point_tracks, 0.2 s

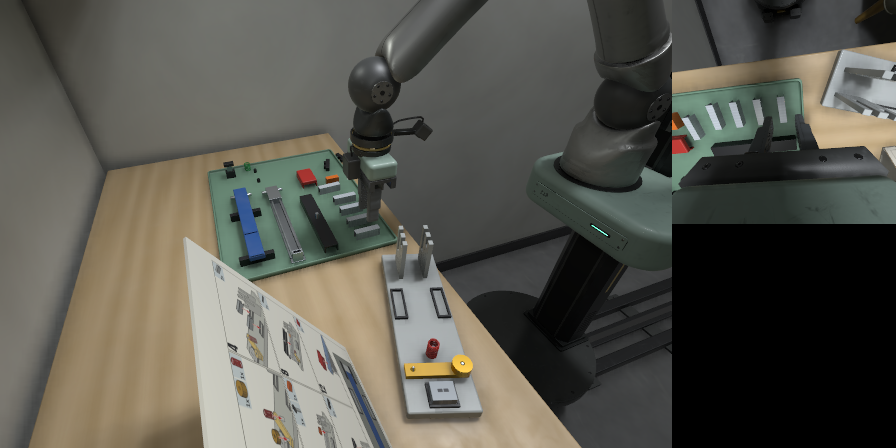R 60 -29 672, 2 79 62, 30 59 -75, 31. Camera 469, -2 -78 -62
0: (370.2, 148.2, 0.598)
1: (362.4, 200.0, 0.691)
2: (372.6, 215.3, 0.653)

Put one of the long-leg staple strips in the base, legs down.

0: (368.8, 159.6, 0.613)
1: (361.2, 208.6, 0.707)
2: (372.0, 223.9, 0.669)
